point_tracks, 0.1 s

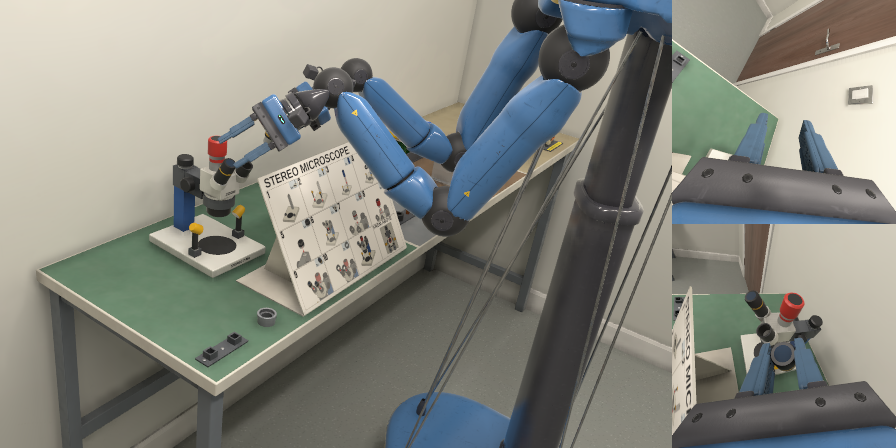R -139 -210 1593, -83 56 -6, -54 -75 39, 29. L -193 -136 1330, -84 53 -5, -53 -84 -12, 43. Base. Camera 857, 11 -88 -46
0: (317.1, 99.3, 1.601)
1: (278.1, 136.5, 1.583)
2: (267.1, 121.2, 1.602)
10: (285.7, 115.8, 1.336)
11: (222.0, 135.4, 1.326)
12: (240.3, 164.1, 1.334)
base: (0.000, 0.000, 0.000)

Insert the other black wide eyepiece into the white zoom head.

0: (306.4, 108.8, 1.561)
1: (264.2, 143.5, 1.544)
2: (259.1, 136.8, 1.550)
10: (285.6, 115.9, 1.336)
11: (221.9, 135.5, 1.326)
12: (240.2, 164.2, 1.334)
